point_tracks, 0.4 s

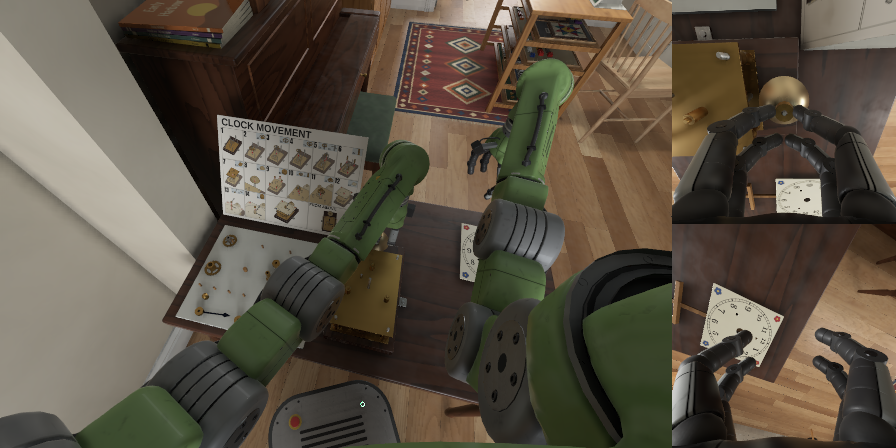R 382 -109 742, 0 57 82, -21 -80 55, 69, tips 18 -43 146, 18 43 147, -18 43 147, -18 -43 147. L 127 28 759, 0 57 82, 28 -79 54, 17, tips 19 16 147, 18 -16 147, -18 -9 144, -18 9 144. Base. Camera 754, 0 -57 -82
0: (508.5, 142.4, 0.643)
1: (494.4, 193.1, 0.717)
2: (476.8, 167.6, 0.767)
3: (0.018, -0.043, 0.146)
4: (0.018, 0.043, 0.147)
5: (-0.018, 0.043, 0.147)
6: (-0.018, -0.043, 0.147)
10: (391.4, 205.2, 0.660)
11: (385.3, 227.9, 0.769)
12: (382.7, 239.4, 0.749)
13: (0.019, 0.016, 0.147)
14: (0.018, -0.016, 0.147)
15: (-0.018, -0.009, 0.144)
16: (-0.018, 0.009, 0.144)
base: (0.000, 0.000, 0.000)

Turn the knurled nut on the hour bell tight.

0: (508.5, 142.4, 0.643)
1: (494.4, 193.1, 0.717)
2: (476.8, 167.6, 0.766)
6: (-0.018, -0.044, 0.147)
10: (387.1, 209.2, 0.653)
11: (384.0, 235.9, 0.755)
12: (376.6, 238.8, 0.750)
13: (0.019, 0.011, 0.145)
14: (0.018, -0.007, 0.144)
15: (-0.018, -0.008, 0.144)
16: (-0.018, 0.008, 0.144)
